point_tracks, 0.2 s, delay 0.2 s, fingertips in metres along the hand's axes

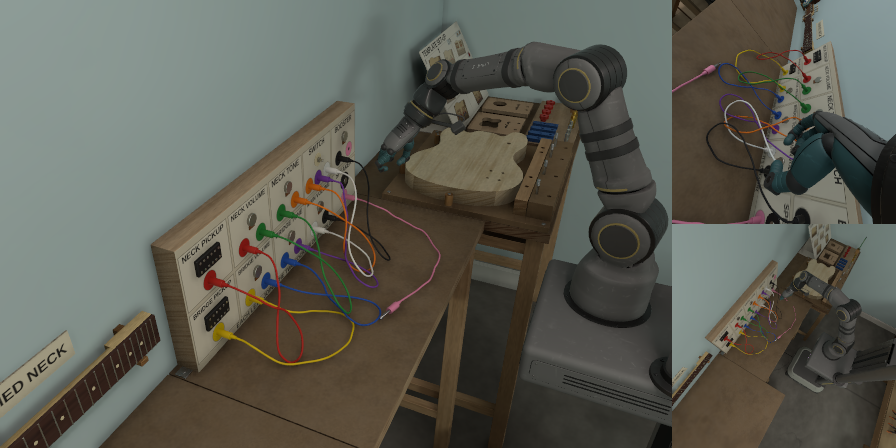R 120 -121 1273, -11 65 75, -82 37 -44, 15, tips 14 20 91, 14 59 92, 5 37 62. Base. Camera 797, -2 -84 -53
0: (401.1, 123.8, 1.183)
1: (396.6, 164.4, 1.281)
2: (384.0, 169.6, 1.265)
3 thumb: (0.014, 0.020, 0.091)
4 index: (0.014, 0.059, 0.092)
5 middle: (0.005, 0.037, 0.062)
base: (0.000, 0.000, 0.000)

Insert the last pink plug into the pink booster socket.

0: (400.4, 124.2, 1.184)
1: (396.0, 164.7, 1.281)
2: (383.2, 170.1, 1.266)
3 thumb: (0.014, 0.020, 0.090)
4 index: (0.014, 0.059, 0.091)
base: (-0.036, 0.006, -0.001)
